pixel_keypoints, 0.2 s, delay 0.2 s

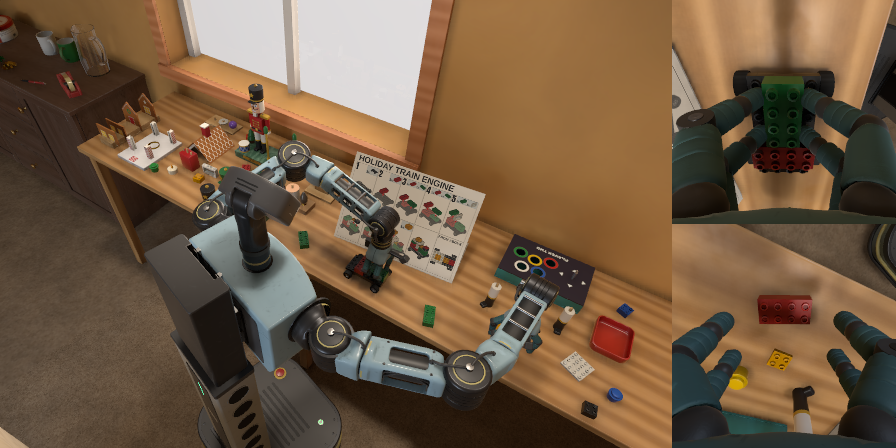R 467 310 1212, -2 69 72, -98 -14 10, 80, tips 19 -48 131, 19 48 131, -19 48 131, -19 -48 131. L 128 143 1400, -2 68 74, -56 60 -57, 24, tips 19 19 130, 19 -21 131, -19 -21 131, -19 20 130. Base. Camera 1163, 3 -69 -73

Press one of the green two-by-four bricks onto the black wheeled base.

R682639528688678526648668527t500501500i500500500m500500500r500500500 L544531500537573501543562498t500501500i500499500m500499500r500502500 B500500500
